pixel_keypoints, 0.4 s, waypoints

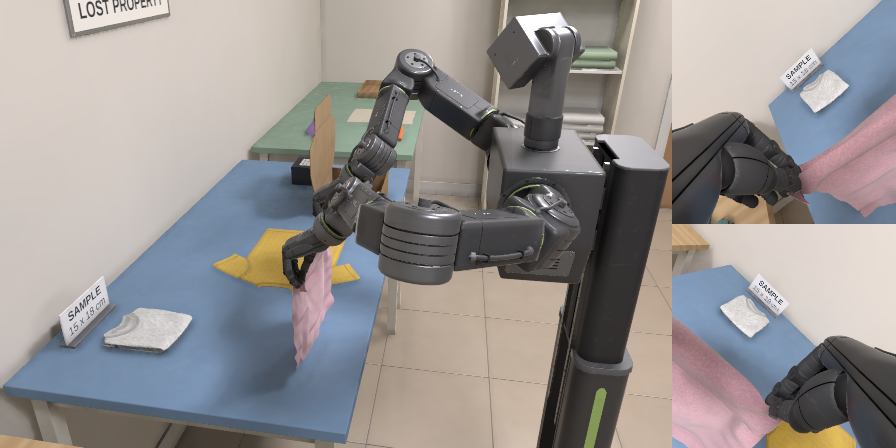R -24 3 1310, -7 90 44, -98 -14 14, 0, tips 11 36 104, 18 40 105, 3 40 106, -11 38 102, -24 40 92. L -68 102 1098, -6 89 44, 98 13 -13, 0, tips 14 -37 105, 19 -46 107, 3 -37 105, -10 -38 102, -23 -40 92. Base. Camera 821, -1 -91 -42

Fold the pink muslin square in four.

R474438513476511512467510512t506533479i496479488m502488493r500500500l500501500 L444507515448591514438588514t505461477i496525487m502510494r500500500l500500500 B500500500
